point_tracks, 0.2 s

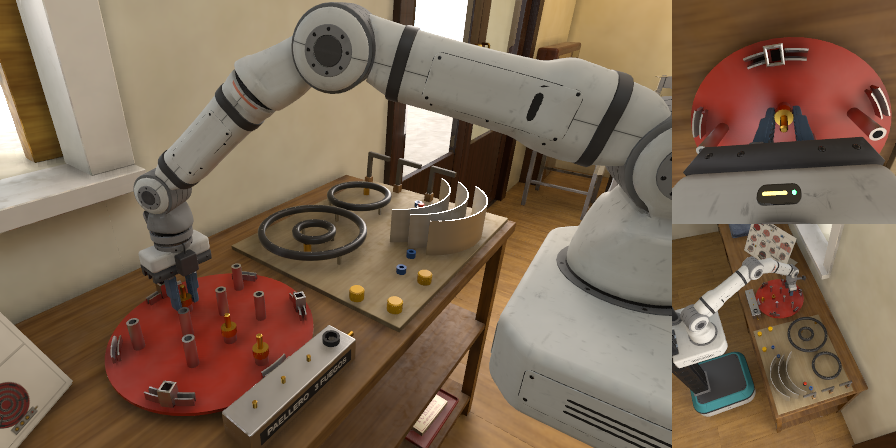R -285 141 798, -1 89 46, 66 -34 67, 24. Base. Camera 535, 0 -89 -46
0: (173.1, 242.7, 0.743)
1: (173.0, 303.5, 0.783)
2: (194.3, 292.6, 0.812)
base: (0.000, 0.000, 0.000)

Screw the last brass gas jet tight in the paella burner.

0: (172.9, 242.9, 0.743)
1: (178.1, 299.3, 0.794)
2: (189.5, 296.8, 0.801)
